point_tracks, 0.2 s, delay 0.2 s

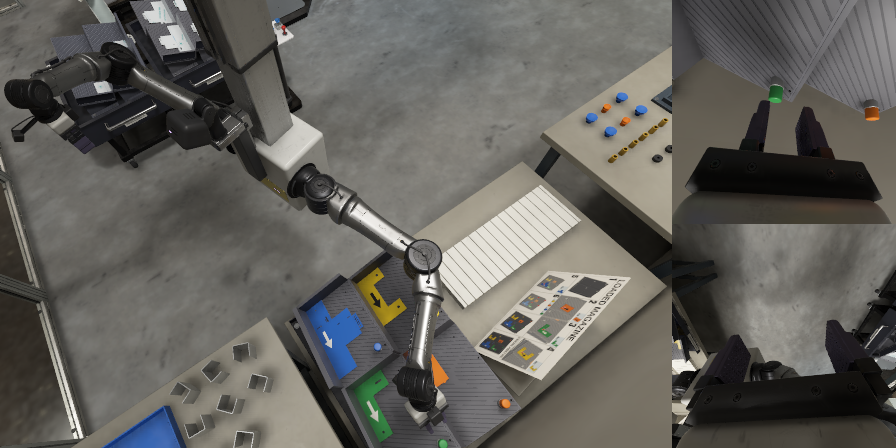R -760 -251 1105, 8 44 89, -76 -56 35, 94. L 264 529 1013, 39 78 49, 83 -53 19, 35. Base. Camera 1385, -8 -44 -89
0: (44.8, 108.4, 0.997)
1: (86.6, 147.1, 1.085)
2: (66.4, 128.5, 1.124)
10: (420.5, 394.5, 0.954)
11: (440.7, 413.0, 1.018)
12: (424.9, 425.8, 1.008)
base: (0.000, 0.000, 0.000)

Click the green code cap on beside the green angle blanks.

0: (44.7, 108.4, 0.997)
1: (86.5, 147.0, 1.085)
2: (66.3, 128.5, 1.124)
10: (405.1, 359.0, 0.974)
11: (425.8, 379.0, 1.038)
12: (410.1, 391.2, 1.028)
